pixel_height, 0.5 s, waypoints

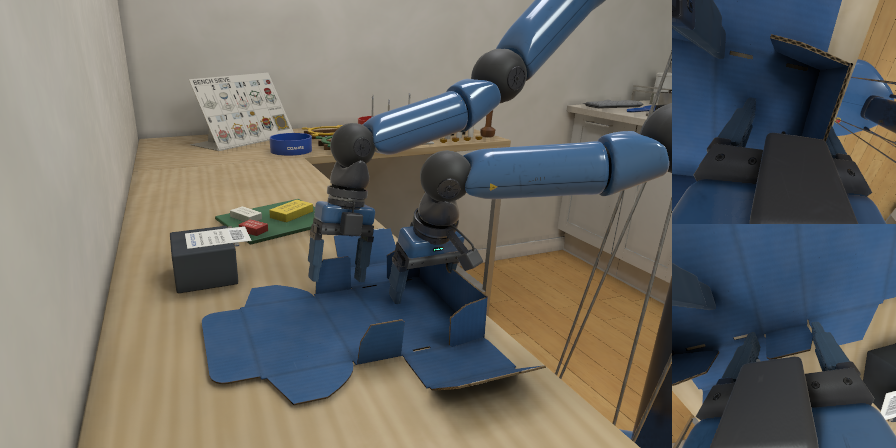R -1 396 802, -13 97 -19, -93 -18 -31, 76. L 138 415 775, -10 97 24, 95 1 32, 77. Base. Camera 432, 0 35 94, 100 1 0

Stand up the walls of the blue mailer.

R351257062503500491499 L418294008502501497497 B500500500
